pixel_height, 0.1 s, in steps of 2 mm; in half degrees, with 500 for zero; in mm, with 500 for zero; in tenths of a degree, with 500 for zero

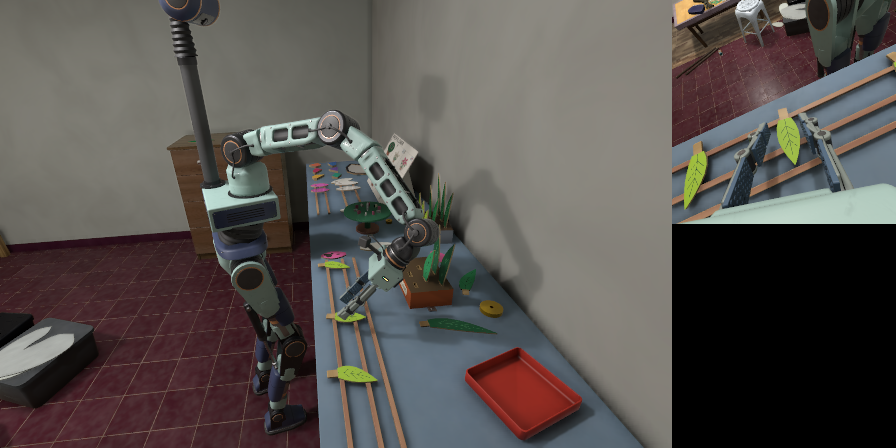R 4 584 721, -64 77 7, 11 0 99, 53. Base. Camera 1460, -2 43 90, 100 4 0

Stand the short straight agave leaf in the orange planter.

R346304437500499500500 B500500500
